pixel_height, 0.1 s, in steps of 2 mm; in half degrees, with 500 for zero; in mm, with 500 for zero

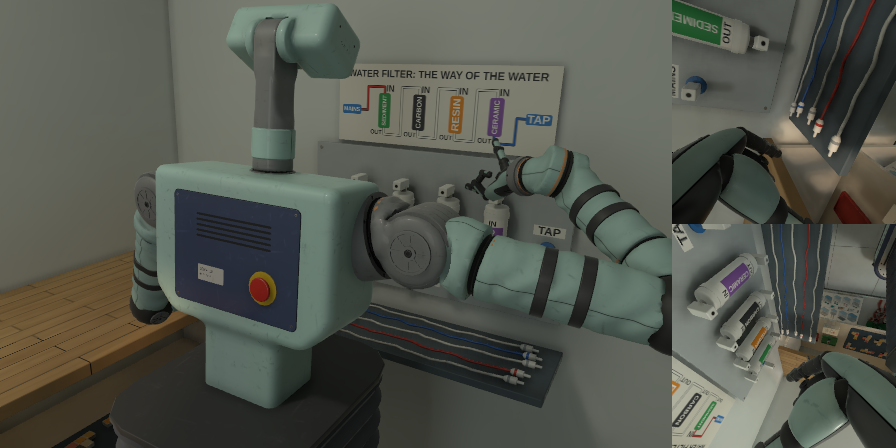R 277 176 1008, -26 -38 89, -37 89 28, 61, tips 13 -11 103, 13 89 104, 5 37 62. L -158 524 1282, -43 86 27, -53 0 -85, 61, tips 13 11 103, 13 -89 104, 5 -37 62. Camera 1433, 0 28 96, 100 -1 0

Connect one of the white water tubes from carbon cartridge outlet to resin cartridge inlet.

R498158634512508583499t500500500i500500500m500500500 L270279454500500500501t500500500i500500500m500501500
